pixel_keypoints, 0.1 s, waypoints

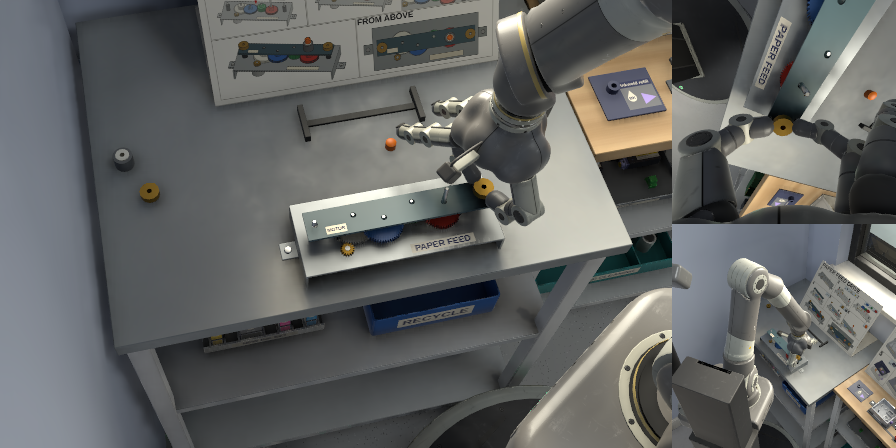R 185 -43 1105, -6 45 89, -59 -73 33, 21, tips 0 -24 157, 30 121 160, 0 20 159, -30 123 159. Base. Camera 1004, 4 -48 -87

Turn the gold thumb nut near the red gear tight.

R664372500648459502639436498t500507496i500495504m500489495r500494505 B500500500
